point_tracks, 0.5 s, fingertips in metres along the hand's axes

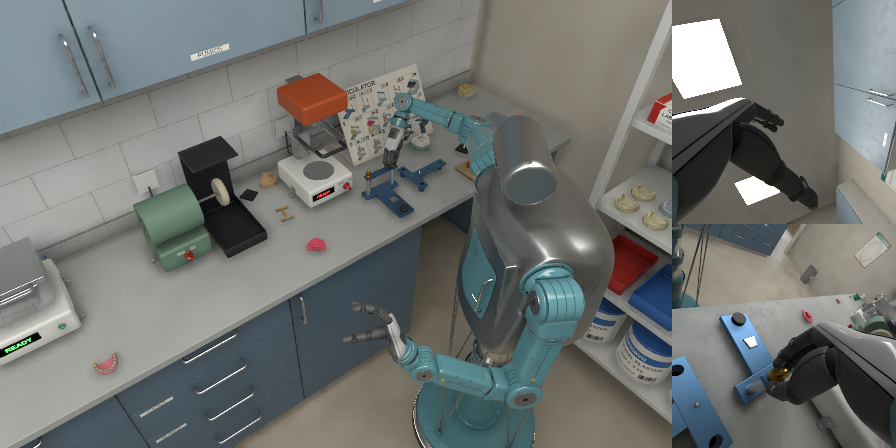R 212 -230 1968, 3 72 70, -55 59 -59, 20, tips 15 28 124, 24 63 125, 7 63 126. L 37 226 1193, -98 -12 -15, -19 78 60, 96, tips 15 12 123, 21 -106 124, 4 -106 125. Base. Camera 2232, -3 -72 -70
0: (393.1, 135.0, 1.884)
1: (394.3, 158.9, 1.979)
2: (389.1, 164.5, 1.956)
3 thumb: (0.015, 0.028, 0.124)
4 index: (0.024, 0.063, 0.125)
5 middle: (0.007, 0.063, 0.126)
10: (401.9, 327.2, 1.211)
11: (346.0, 338.9, 1.228)
12: (356.5, 305.1, 1.158)
13 thumb: (0.015, 0.012, 0.123)
14 index: (0.021, -0.106, 0.124)
15 middle: (0.004, -0.106, 0.125)
base: (0.000, 0.000, 0.000)

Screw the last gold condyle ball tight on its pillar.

0: (393.3, 135.2, 1.885)
1: (394.4, 160.8, 1.972)
2: (389.5, 162.9, 1.964)
3 thumb: (0.016, 0.035, 0.123)
4 index: (0.023, 0.061, 0.124)
5 middle: (0.006, 0.060, 0.124)
10: (401.9, 327.2, 1.212)
11: (346.0, 338.8, 1.228)
12: (356.5, 305.1, 1.158)
